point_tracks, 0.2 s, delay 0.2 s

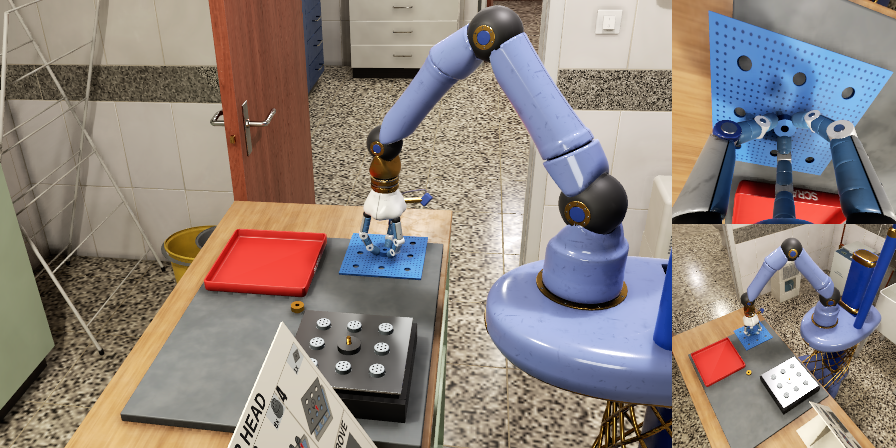R 109 54 1572, 4 88 48, -44 45 -78, 20, tips 0 -16 147, 16 10 147, -16 10 147. Base. Camera 841, -5 -88 -48
0: (384.0, 199.0, 1.514)
1: (387.6, 243.1, 1.587)
2: (380.8, 251.6, 1.556)
3: (0.000, -0.016, 0.147)
4: (0.016, 0.010, 0.147)
5: (-0.016, 0.010, 0.147)
base: (0.000, 0.000, 0.000)

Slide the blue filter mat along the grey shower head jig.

0: (384.1, 191.9, 1.505)
1: (388.4, 235.8, 1.581)
2: (380.3, 245.7, 1.544)
3: (0.000, -0.021, 0.147)
4: (0.020, 0.012, 0.147)
5: (-0.019, 0.012, 0.147)
